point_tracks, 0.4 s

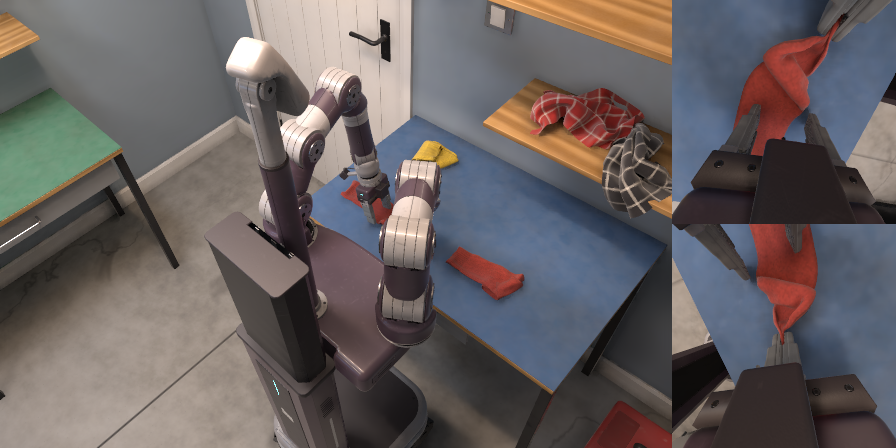R 200 27 1623, -11 39 91, 82 -49 30, 4. L 131 -37 1701, 24 73 64, -64 62 -45, 65. Base. Camera 2066, -9 -64 -76
0: (413.9, 215.6, 1.514)
1: (400.9, 234.3, 1.620)
2: (407.4, 230.3, 1.627)
10: (370.1, 180.3, 1.624)
11: (369.5, 219.5, 1.682)
12: (386.6, 202.5, 1.721)
base: (0.000, 0.000, 0.000)

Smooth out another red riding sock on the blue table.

0: (413.9, 215.6, 1.514)
1: (401.5, 234.0, 1.620)
2: (406.9, 230.6, 1.626)
10: (370.4, 180.8, 1.625)
11: (369.8, 220.0, 1.683)
12: (386.8, 203.0, 1.722)
